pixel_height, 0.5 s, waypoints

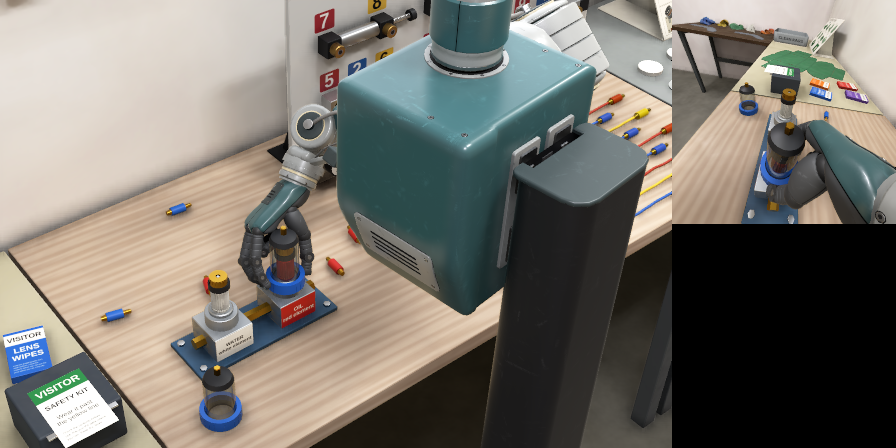R -73 1058 1184, 19 89 -42, -91 0 -42, 52, tips 15 12 125, 24 79 126, 6 79 126, -10 43 56, -22 41 51. Base. Camera 1136, 0 63 78, 100 -1 0

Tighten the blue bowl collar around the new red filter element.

R283273078501465500514t500492500i500510500m500511500r500498502l500499502 B500500500
